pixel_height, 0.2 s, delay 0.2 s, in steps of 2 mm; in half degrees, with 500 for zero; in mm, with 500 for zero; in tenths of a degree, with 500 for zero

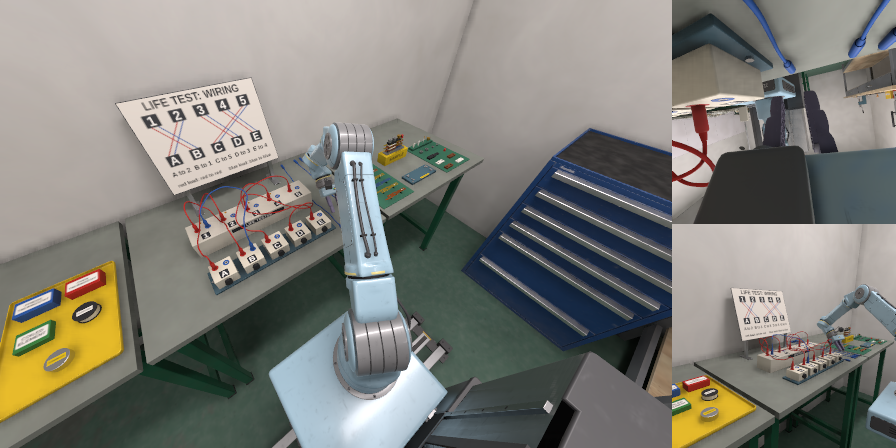R -8 584 602, 33 71 -63, 89 0 46, 21. Base. Camera 1498, 0 74 67, 100 0 0

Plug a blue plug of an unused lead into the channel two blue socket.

R334211453497500499500 B500500500
